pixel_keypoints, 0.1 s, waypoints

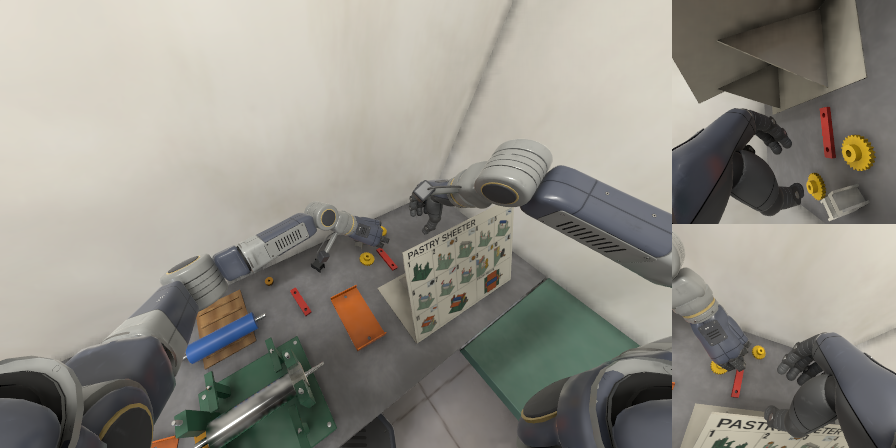R 199 -9 525, 0 67 74, -17 -73 66, 41, tips 15 19 124, 21 74 125, 4 75 125, -12 75 122, -27 77 109. L 111 47 732, 23 10 97, -92 -29 25, 44, tips 15 -17 124, 24 -76 125, 6 -77 125, -10 -40 66, -21 -39 59. Base. Head 0 48. Camera 1529, 0 -66 -75

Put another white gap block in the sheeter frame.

R599430493589509490577478499t501499500i500501500m500501500r500500500l500500500 L528518496525516495540524499t500500500i500499500m501501500r500500499l500500500 B524483500 E502500
